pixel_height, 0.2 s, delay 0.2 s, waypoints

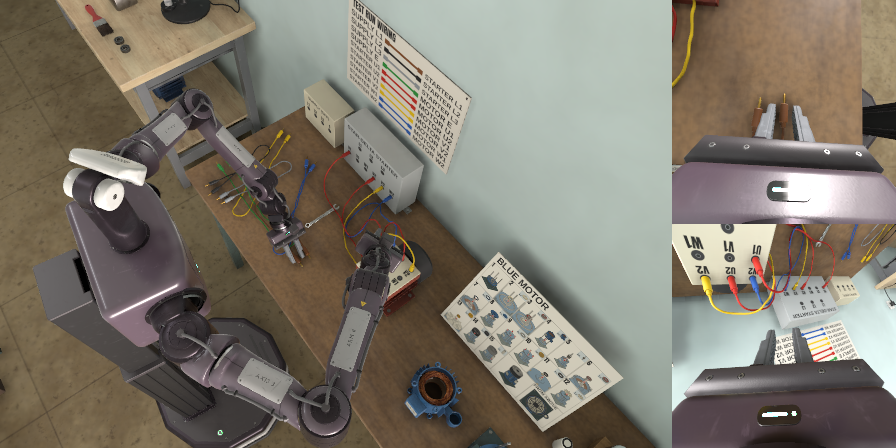R 123 1197 629, 19 62 76, -85 -29 44, 23. L -131 1495 712, 30 84 -45, -82 0 -57, 23. Base. Camera 1520, 0 87 49, 100 0 0

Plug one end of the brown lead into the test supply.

R382235323500500500500 L296257016500500500500 B501500500
